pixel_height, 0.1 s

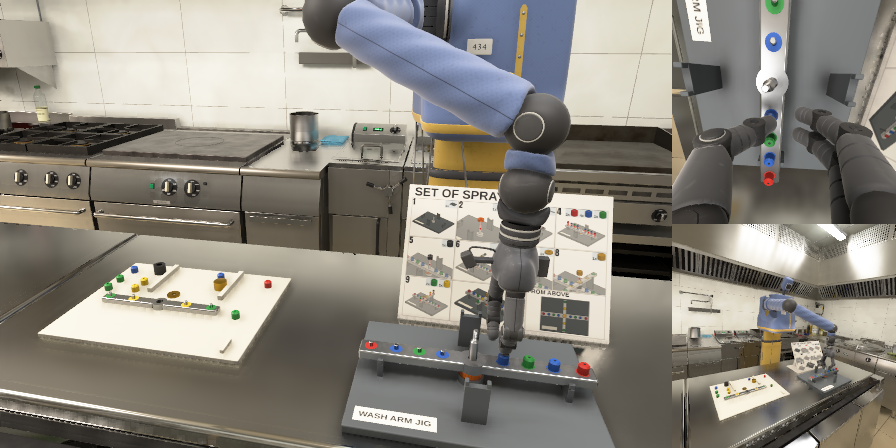R 286 469 682, 0 100 -1, 21 1 98, 21, tips 0 -21 175, 15 23 178, -15 22 178. Base. Camera 565, 0 36 93, 100 0 0

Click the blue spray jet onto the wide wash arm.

R503337094502500500505t500496502i500500500m500500500
